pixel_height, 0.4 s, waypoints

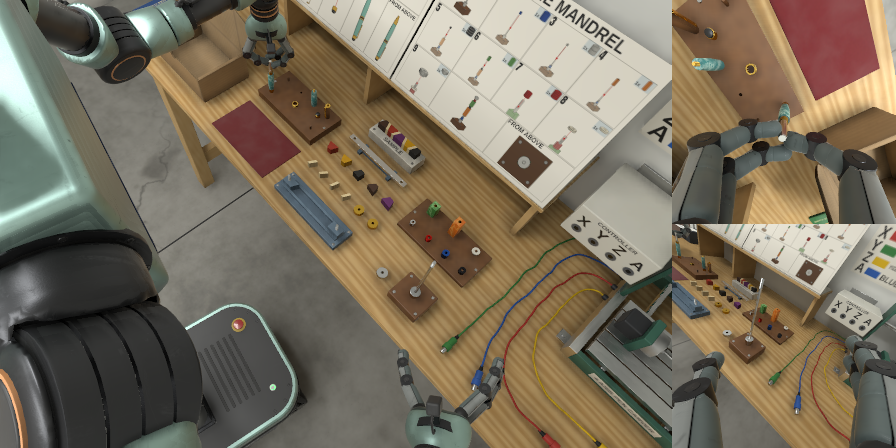R 209 732 117, 34 36 87, 90 -39 -19, 126, tips 0 -75 146, 12 74 147, -12 74 147. L -127 817 829, -2 100 3, -99 -2 -16, 0, tips 0 8 131, 12 -11 132, -12 1 128. Base. Camera 927, 4 90 44, 100 -4 0

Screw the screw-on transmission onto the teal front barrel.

R448364194500500500500 L267063112502406498500t500486489i500519488m500505495 B500500500
